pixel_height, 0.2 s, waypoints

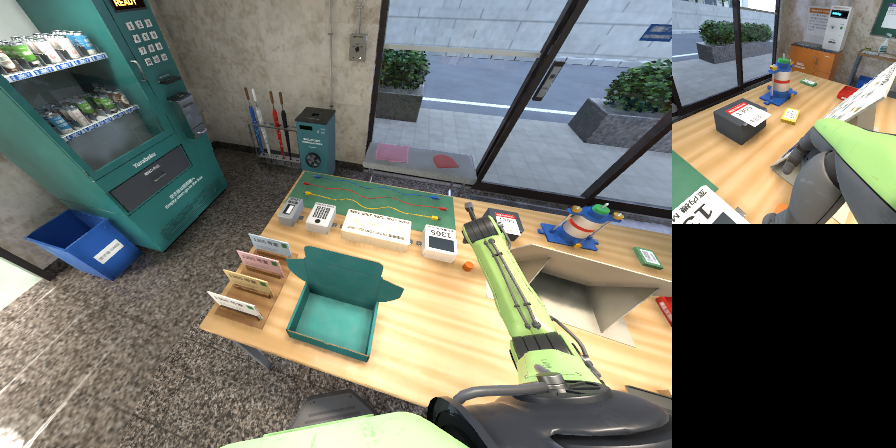R 473 604 463, 0 90 44, 100 0 -1, 31, tips 15 15 124, 15 78 125, 6 43 74, -10 40 66. Base. Head -8 48. Camera 771, 0 74 67, 100 0 0

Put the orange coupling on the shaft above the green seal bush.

R476251124500496500501t500499500i500500500m500500500r500500500 B500500500 E499501
